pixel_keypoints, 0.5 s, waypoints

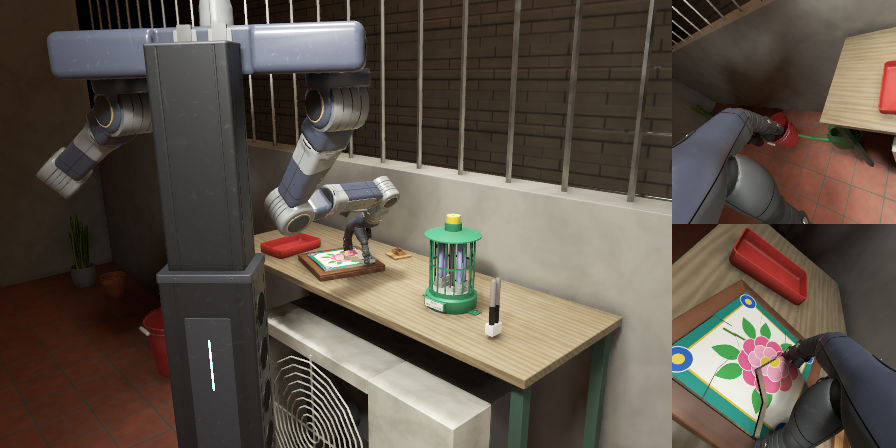R 61 86 1632, 2 95 32, -48 -27 83, 88, tips 15 -4 124, 23 99 126, 6 99 125, -10 43 56, -22 42 51. L -438 -184 1578, 3 96 27, -8 27 -96, 96, tips 15 12 123, 21 -106 124, 4 -106 125, -13 -107 122, -28 -104 102. Base. Camera 568, -3 -96 -27

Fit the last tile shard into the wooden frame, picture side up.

R520486500529553503511537498t500499500i500501500m500501500r500500500l501499501 L338335500 B500500500
